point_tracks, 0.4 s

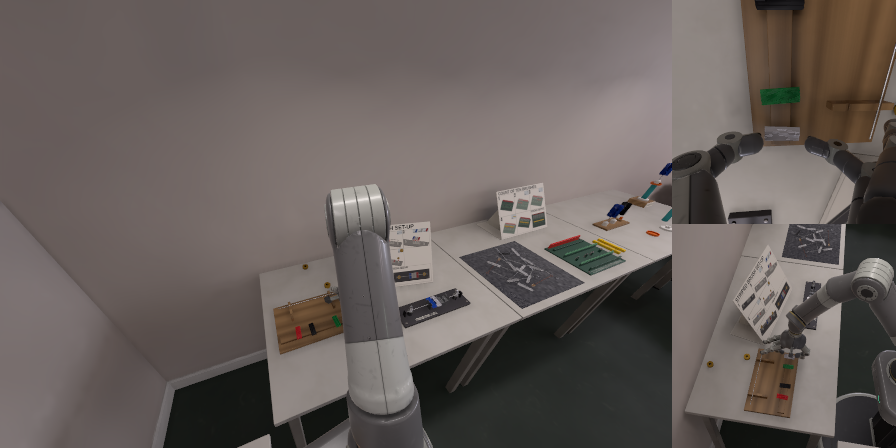R 52 365 913, -2 80 60, -29 -58 76, 50, tips 0 -37 159, 30 124 157, 0 36 161, -30 125 157. Camera 850, 0 -84 -55
0: (349.7, 294.7, 0.841)
1: (350.8, 320.3, 0.887)
2: (345.1, 305.2, 0.940)
3: (0.000, -0.037, 0.159)
4: (0.030, 0.124, 0.157)
5: (0.000, 0.036, 0.161)
6: (-0.030, 0.125, 0.157)

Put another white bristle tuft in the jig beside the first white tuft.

0: (349.5, 297.6, 0.850)
1: (350.5, 322.8, 0.896)
2: (344.8, 307.6, 0.949)
6: (-0.030, 0.125, 0.158)
